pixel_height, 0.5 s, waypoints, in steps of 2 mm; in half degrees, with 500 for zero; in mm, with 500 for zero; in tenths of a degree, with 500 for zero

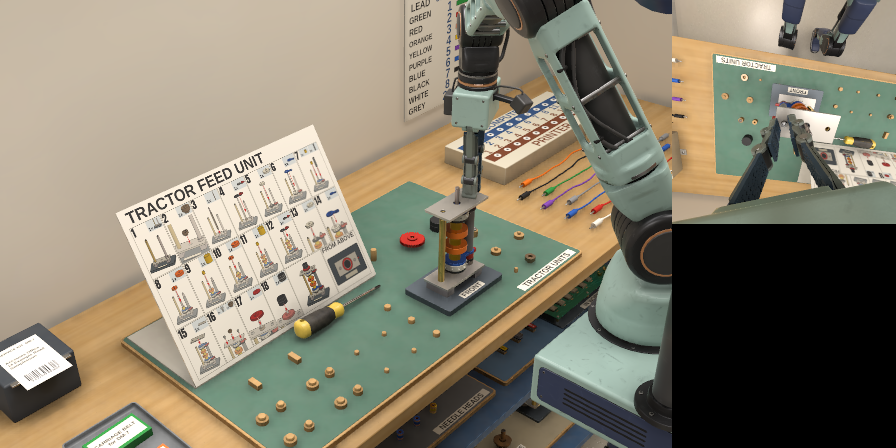R 207 737 1343, -1 100 -1, -35 -1 -94, 16. Base. Camera 1748, -2 52 86, 100 4 0

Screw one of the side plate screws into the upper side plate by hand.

R470182506500368501500
